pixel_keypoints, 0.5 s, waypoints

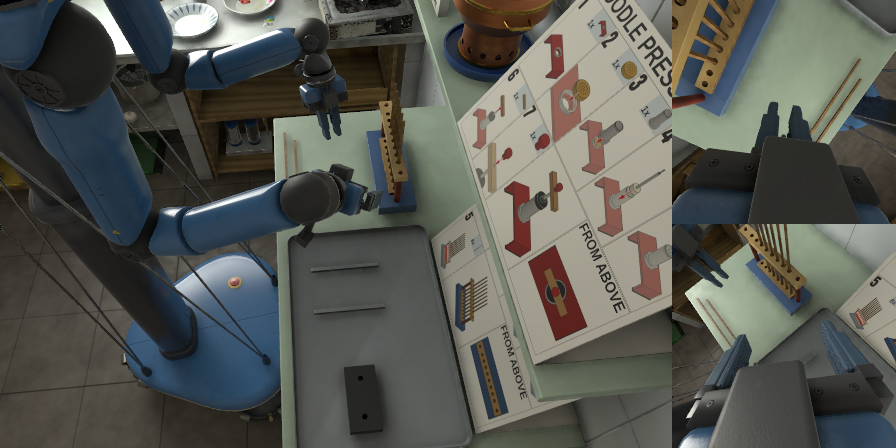R 31 -67 938, 34 -14 93, 89 36 -27, 94. L -10 -219 1179, 18 77 62, -90 37 -20, 17. Base. Camera 978, -2 -56 -83

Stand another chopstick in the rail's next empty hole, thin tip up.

R493453500 L462338499459383532474380527 B500500500
